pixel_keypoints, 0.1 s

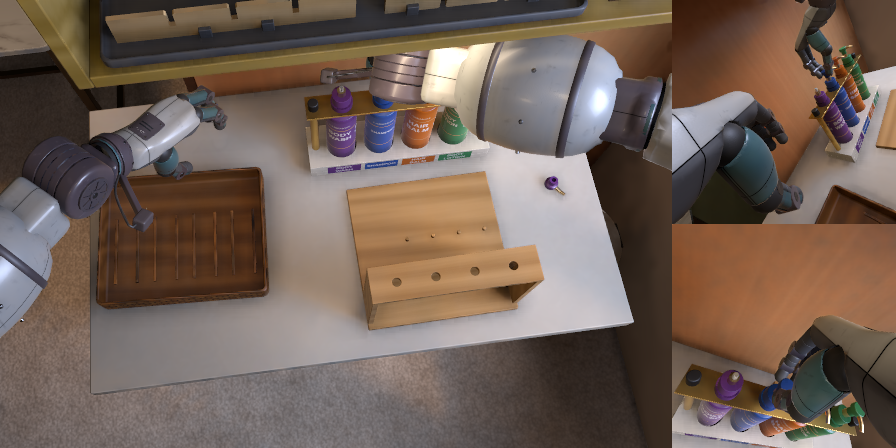R 78 -241 1081, 0 32 95, 10 -94 32, 12, tips 22 42 152, 31 74 154, 5 75 153. L -217 -128 1030, 18 8 98, -54 84 3, 67, tips 22 -14 153, 30 -102 155, 6 -102 154. Base. Camera 1195, 0 -34 -94

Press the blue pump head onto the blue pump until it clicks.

R551227515545298515546283512t503533486i498478491m501490496 L330351501349411501378342501t500500500i500499500m500499500 B500500500
